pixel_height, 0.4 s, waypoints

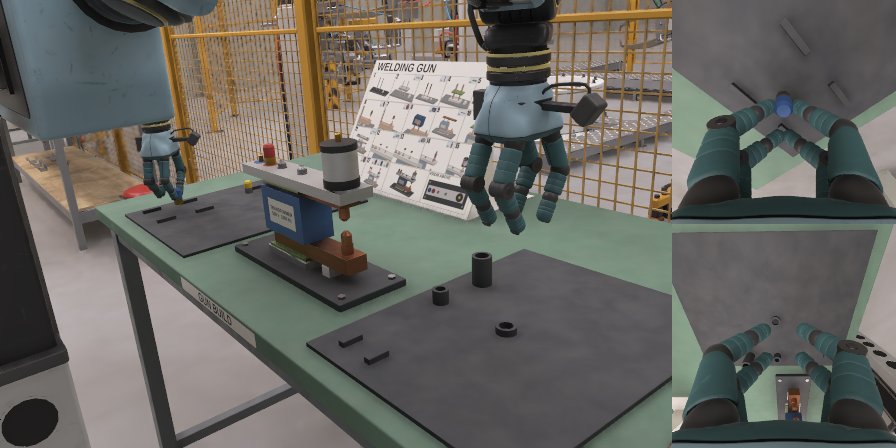R 171 215 605, 0 100 0, -82 0 -57, 26, tips 19 -21 131, 19 21 131, -19 21 131, -19 -21 131. L -393 339 1261, 0 100 0, -17 0 -99, 14, tips 19 14 131, 19 -15 131, -19 -6 128, -19 6 128. Base. Camera 381, -3 33 94, 100 9 0

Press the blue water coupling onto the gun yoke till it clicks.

R516210166501500501501t500500500i500501500m500501501r500500500 L174159119500514500487t500491497i500514494m500505498r500495498 B500500500
